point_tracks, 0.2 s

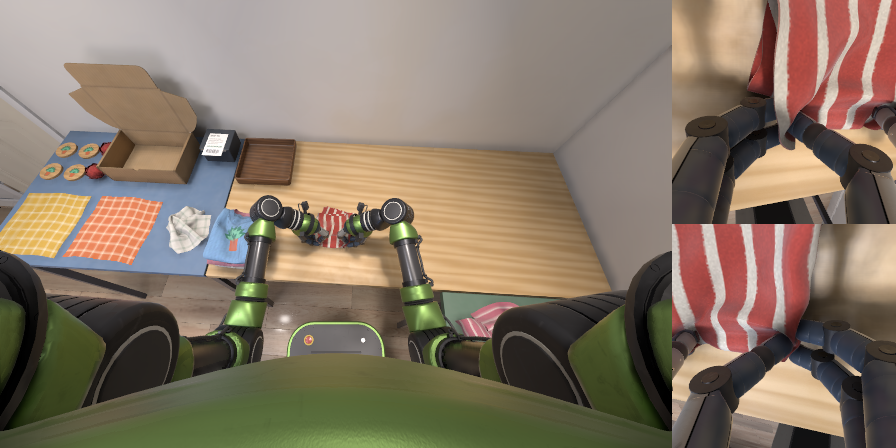R 38 58 865, -27 43 86, 96 16 23, 0, tips 0 -2 145, 12 16 143, -12 10 148. L -62 55 867, 27 44 86, 96 -10 -26, 0, tips 0 8 144, 12 -3 145, -12 -2 145. Base. Head 0 63. Camera 829, 0 -45 -89
0: (358.7, 224.9, 0.762)
1: (343.5, 239.5, 0.863)
2: (349.0, 240.3, 0.867)
3: (0.000, -0.002, 0.145)
4: (0.012, 0.016, 0.143)
5: (-0.012, 0.010, 0.148)
10: (303.4, 223.9, 0.764)
11: (319.6, 238.8, 0.864)
12: (314.0, 239.3, 0.869)
13: (0.000, 0.008, 0.144)
14: (0.012, -0.003, 0.145)
15: (-0.012, -0.002, 0.145)
base: (0.000, 0.000, 0.000)
head: (0.001, 1.099)

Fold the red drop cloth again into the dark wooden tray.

0: (358.5, 221.4, 0.767)
1: (343.4, 236.3, 0.868)
2: (348.9, 237.1, 0.872)
3: (0.000, 0.026, 0.125)
4: (0.012, 0.006, 0.140)
5: (-0.012, -0.020, 0.133)
10: (303.3, 220.4, 0.769)
11: (319.4, 235.6, 0.869)
12: (313.8, 236.1, 0.874)
13: (0.000, -0.019, 0.128)
14: (0.012, 0.016, 0.133)
15: (-0.012, 0.019, 0.133)
base: (-0.008, 0.000, 0.000)
